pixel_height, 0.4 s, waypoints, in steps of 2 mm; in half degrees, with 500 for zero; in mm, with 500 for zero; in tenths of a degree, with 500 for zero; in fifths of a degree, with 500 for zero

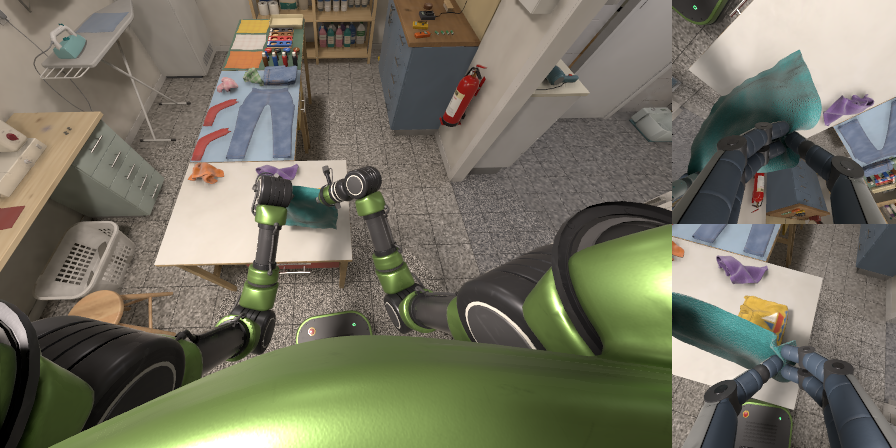R -22 655 444, -11 84 53, 92 -11 36, 0, tips 0 -10 145, 12 6 147, -12 3 145. L -179 657 447, 13 92 36, -78 -13 61, 0, tips 0 10 145, 12 -3 146, -12 -5 146. Base. Head -9 63. Camera 1807, 0 89 45, 100 0 0

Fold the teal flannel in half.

R329195572498499500500t500527484i500477488m500481489 L285194571498499500500t500473484i500522488m500520489 B500500500
